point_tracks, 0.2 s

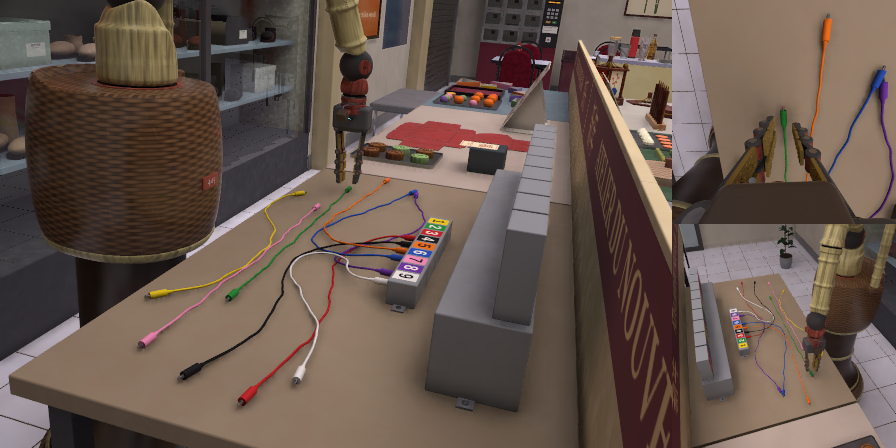R 32 -127 1661, -6 94 33, 95 16 -27, 26. Base. Camera 486, 7 -94 -34
0: (350.7, 128.0, 1.621)
1: (338.8, 172.6, 1.667)
2: (356.0, 175.1, 1.655)
base: (0.000, 0.000, 0.000)

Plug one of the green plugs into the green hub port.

0: (350.0, 135.7, 1.628)
1: (339.7, 180.0, 1.674)
2: (354.2, 182.1, 1.664)
